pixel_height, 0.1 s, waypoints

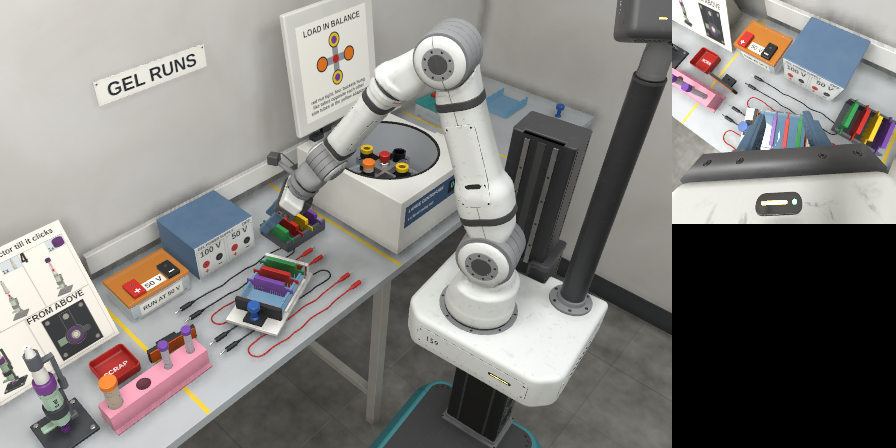R -152 886 1103, -61 79 9, 14 -1 99, 53. Base. Camera 1117, 0 63 78, 100 0 0

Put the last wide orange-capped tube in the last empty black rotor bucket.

R237244225499484498500 B501500500
